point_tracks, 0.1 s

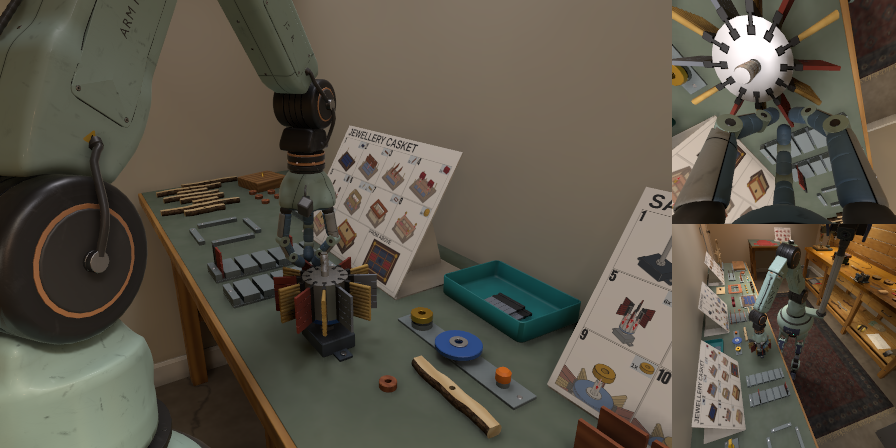R -46 55 810, 0 95 33, -88 -15 44, 14, tips 0 -15 146, 13 7 146, -12 7 147. Base. Camera 455, -3 -94 -34
0: (305.8, 186.7, 0.771)
1: (316.0, 257.7, 0.802)
2: (298.9, 254.1, 0.817)
3: (0.000, -0.015, 0.146)
4: (0.013, 0.007, 0.146)
5: (-0.012, 0.007, 0.147)
base: (0.000, 0.000, 0.000)

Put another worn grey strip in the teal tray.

0: (309.3, 167.5, 0.756)
1: (319.7, 240.9, 0.786)
2: (302.8, 237.1, 0.804)
3: (0.000, -0.014, 0.147)
5: (-0.013, 0.007, 0.147)
